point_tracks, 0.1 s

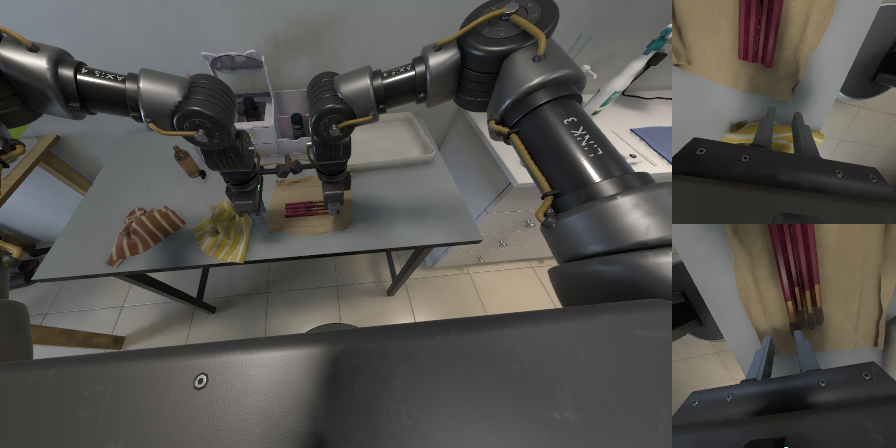R -11 -50 618, 0 53 85, -10 -85 52, 29. L -197 -24 587, -1 53 85, 10 85 -52, 24. Base. Head -5 58. Camera 560, 0 -53 -85
0: (330.5, 173.8, 0.516)
1: (332.0, 212.1, 0.605)
2: (330.4, 197.7, 0.631)
10: (244.5, 182.5, 0.485)
11: (259.2, 220.7, 0.576)
12: (260.5, 206.9, 0.599)
base: (0.000, 0.000, 0.000)
head: (-0.089, 1.011)

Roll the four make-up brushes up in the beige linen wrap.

0: (340.9, 179.5, 0.511)
1: (340.8, 216.5, 0.601)
2: (339.0, 203.3, 0.624)
10: (250.9, 187.6, 0.494)
11: (264.5, 224.4, 0.584)
12: (265.6, 210.7, 0.607)
head: (-0.090, 1.010)
